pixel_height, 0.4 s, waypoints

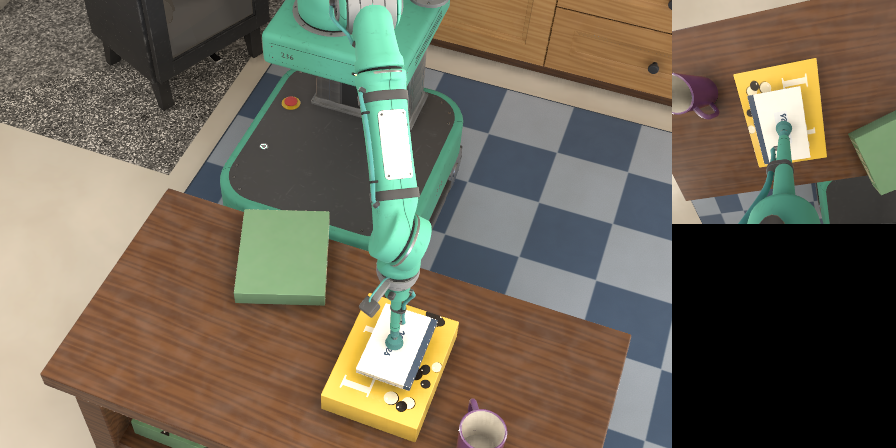R 98 1495 956, 1 100 1, -92 1 39, 0. Camera 1582, 0 77 64, 100 0 0

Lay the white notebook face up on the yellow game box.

R389354053500501502540
